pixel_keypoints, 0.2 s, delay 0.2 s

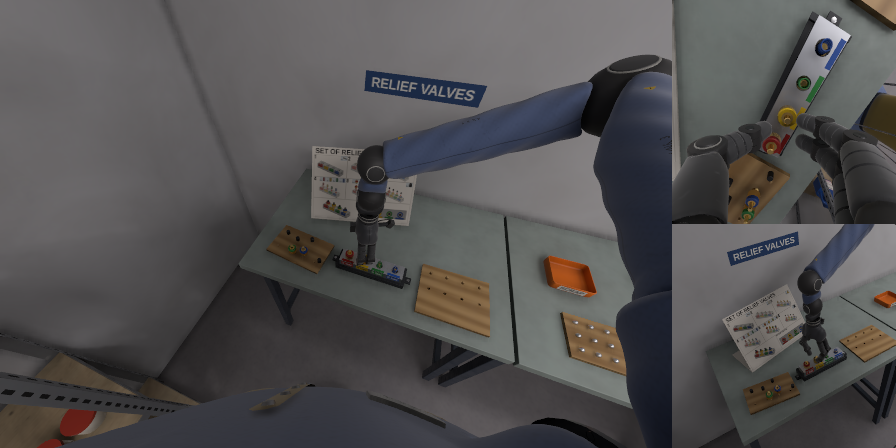R 92 96 858, 0 64 77, 5 77 -64, 31, tips 0 -28 177, 15 25 178, -15 27 178. Base. Camera 822, 0 -64 -77

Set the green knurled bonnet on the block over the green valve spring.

R497497513497519515496540508t500499500i500501500m500500500 B500500500
